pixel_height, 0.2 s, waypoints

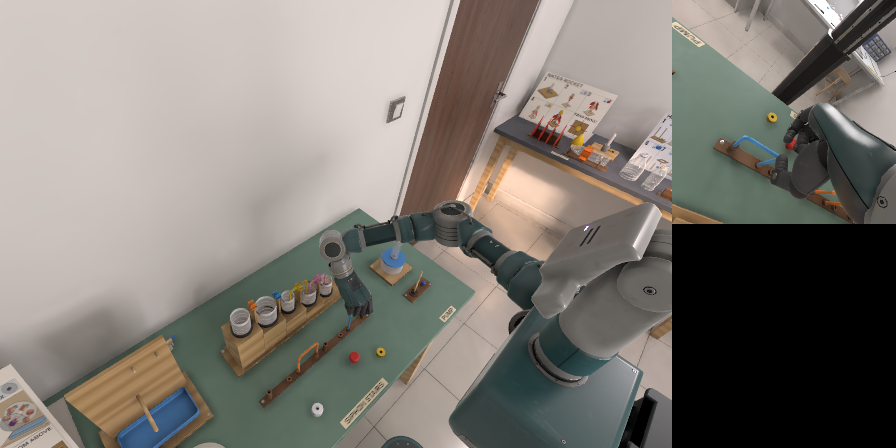R 129 889 574, 0 100 0, 70 0 -71, 8, tips 17 30 106, 18 64 108, 6 43 74, -10 40 66, -22 39 59. Base. Camera 1005, 6 69 72, 100 -8 0

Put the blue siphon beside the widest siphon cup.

R353311098500500500496t501504499i501496498m500500498r500501500l501500499 B500500500
